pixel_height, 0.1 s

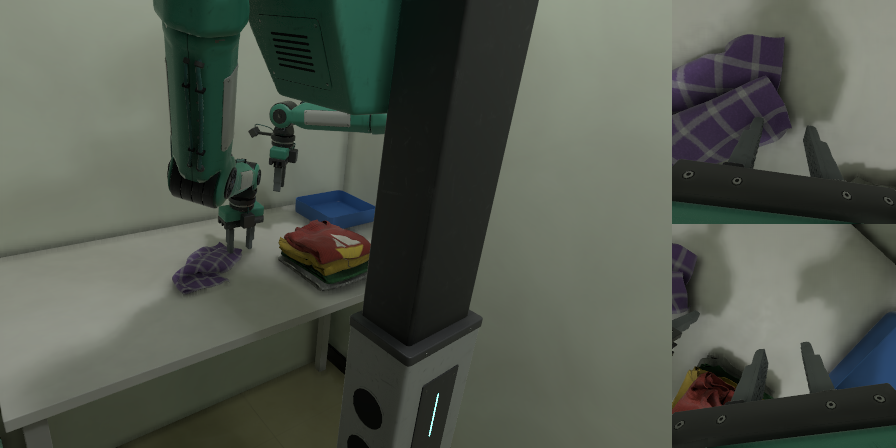R -131 444 1329, -4 100 0, 12 1 99, 37. L -214 570 1157, -5 100 7, 79 0 61, 45. Base. Camera 603, 3 38 92, 100 -9 0

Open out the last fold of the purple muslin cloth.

R278184159 L239246030500500500500 B500500500
